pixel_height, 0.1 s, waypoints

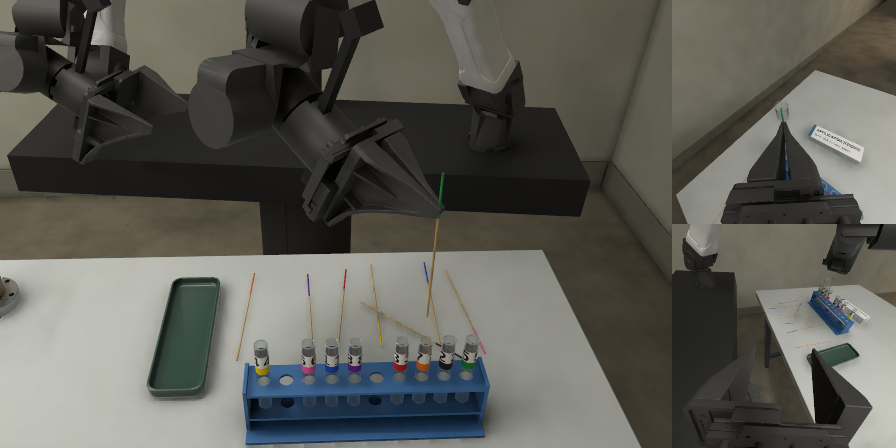R -215 357 732, 85 39 -35, -36 -4 -93, 75. L 79 284 424, 64 44 -64, -71 0 -71, 1. Camera 537, 1 58 81, 100 -1 0

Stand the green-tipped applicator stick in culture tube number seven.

R162113179 L432220236502500501499
